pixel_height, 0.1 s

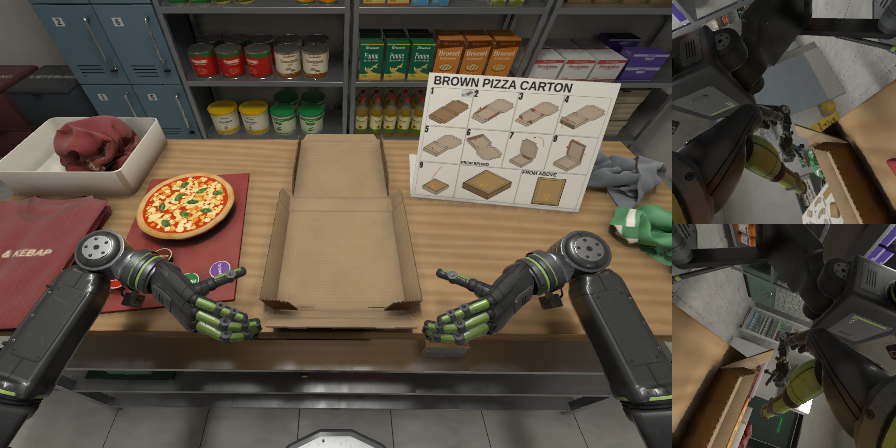R 170 472 242, -88 35 32, -35 -4 -93, 96, tips 15 -12 123, 21 106 124, 4 106 125, -13 107 121, -28 105 102. L -151 471 245, 89 33 32, -35 3 94, 96, tips 15 12 123, 21 -106 124, 4 -106 125, -12 -107 122, -28 -104 102. Base. Head 0 49. Camera 577, 0 75 66, 100 0 0

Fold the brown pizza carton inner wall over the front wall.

R436305092495495491500t500500500i500500501m500500499r500500500l500500500 L246303093494505509500t500499500i500500500m500500501r499500500l500500500 B500500500 E501499
